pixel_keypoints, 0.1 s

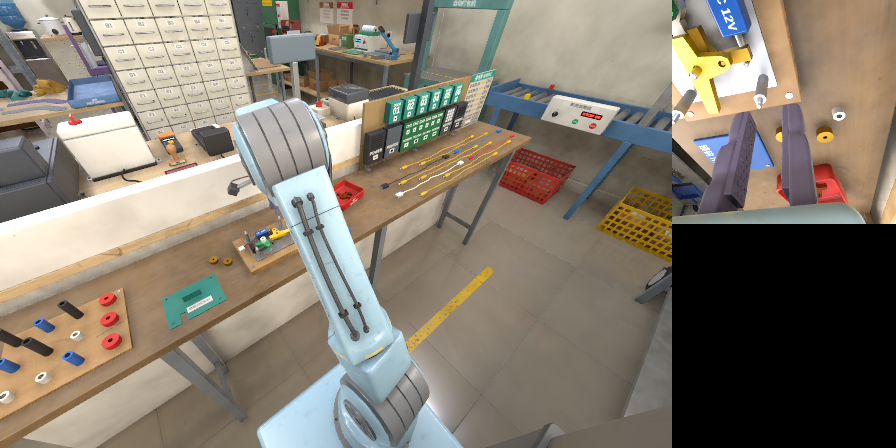R -182 -53 729, 1 74 67, -60 -54 59, 21. Base. Camera 541, 0 -74 -67

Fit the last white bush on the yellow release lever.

R439413576448469569443460567 B500500500
